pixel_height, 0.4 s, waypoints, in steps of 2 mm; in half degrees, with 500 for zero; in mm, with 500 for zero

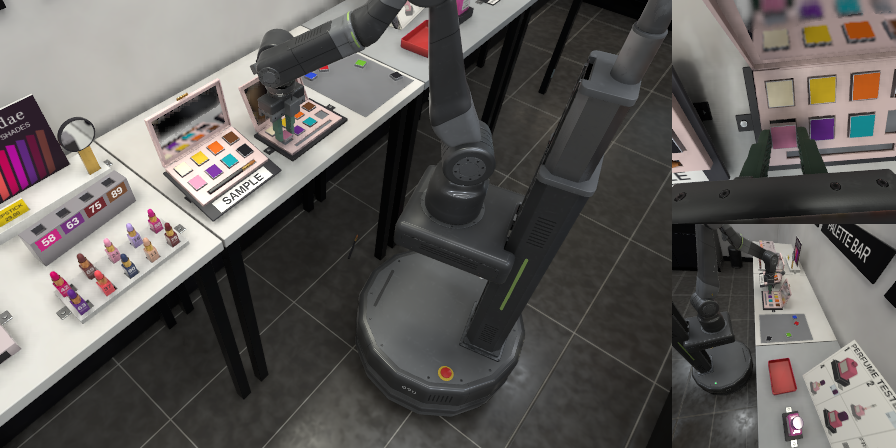R -119 811 980, 0 100 0, 66 0 76, 28. Camera 1708, 1 77 64, 100 -1 0

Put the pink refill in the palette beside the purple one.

R284133446500500500498
